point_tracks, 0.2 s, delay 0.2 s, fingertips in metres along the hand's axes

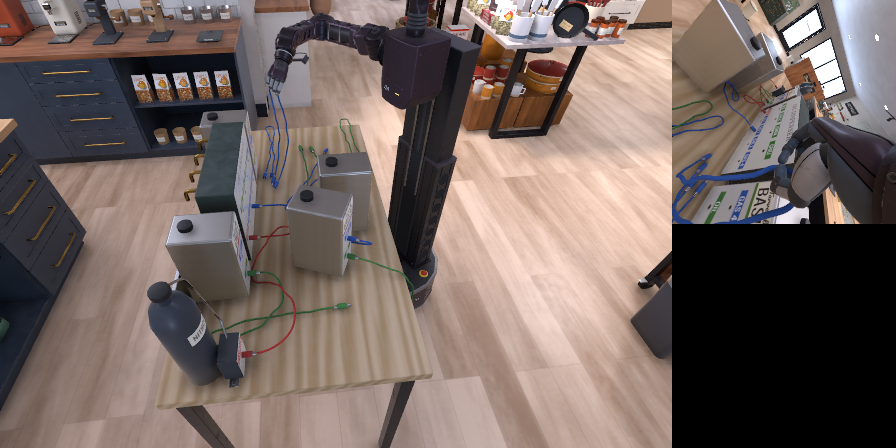R -219 -472 1336, -36 73 59, -1 63 -78, 0, tips 14 28 91, 17 42 92, 5 37 56, -8 35 50, -18 34 45. Base. Camera 1830, 0 -70 -71
0: (284.3, 61.7, 1.265)
1: (275.7, 93.1, 1.343)
2: (274.9, 95.0, 1.328)
3 thumb: (0.014, 0.028, 0.091)
4 index: (0.017, 0.042, 0.092)
5 middle: (0.005, 0.037, 0.056)
6 ring: (-0.008, 0.035, 0.050)
7 little: (-0.018, 0.034, 0.045)
base: (0.000, 0.000, 0.000)

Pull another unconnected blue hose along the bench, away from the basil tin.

0: (283.3, 70.4, 1.333)
1: (277.4, 99.1, 1.420)
2: (276.1, 101.3, 1.405)
3 thumb: (0.015, 0.033, 0.089)
4 index: (0.017, 0.038, 0.089)
5 middle: (0.005, 0.037, 0.057)
7 little: (-0.018, 0.034, 0.046)
